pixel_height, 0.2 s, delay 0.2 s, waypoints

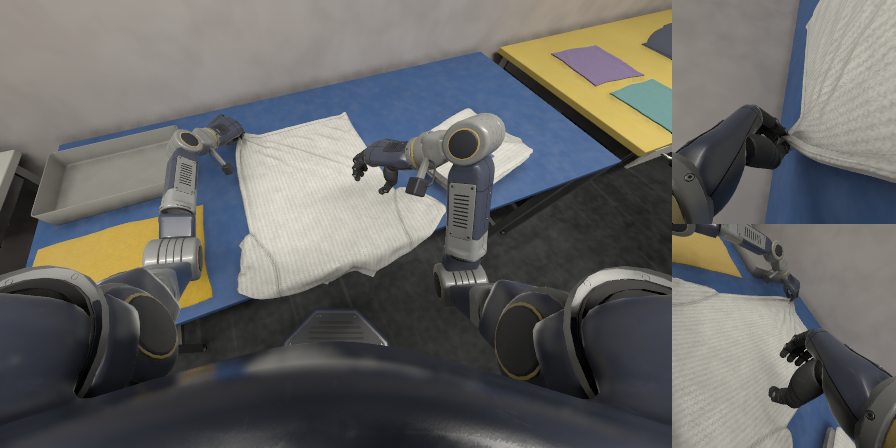R 83 429 339, -11 99 8, -81 -13 57, 50, tips 15 14 124, 21 79 125, 4 79 125, -13 79 122, -27 82 109. L -351 556 632, -23 79 57, -66 31 -69, 0, tips 15 -50 120, 20 -60 126, 3 -55 124, -13 -51 122, -27 -53 109. Base. Head 0 62. Camera 602, 0 88 47, 100 0 0

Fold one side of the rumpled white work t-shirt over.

R370182173500500500501t500500500i500500500m500500500r500500500l500500500 L229139047500504500500t506472481i499528487m502511494r500500500l500500500 B490512478 E500499
